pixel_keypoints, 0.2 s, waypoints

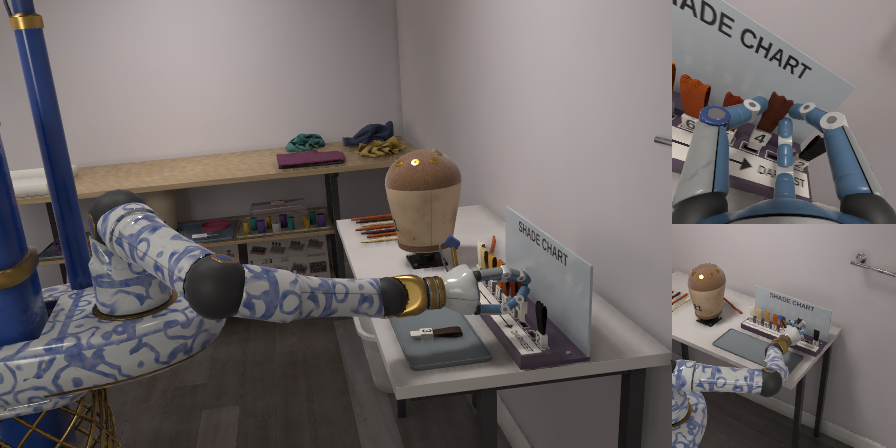R 337 110 1147, 99 -9 12, 14 29 -95, 20, tips 0 -29 147, 11 8 147, -9 8 147. Camera 578, -8 -95 -29

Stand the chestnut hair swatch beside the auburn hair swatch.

R619600502679584495685593507t500506498i500497499m502495498
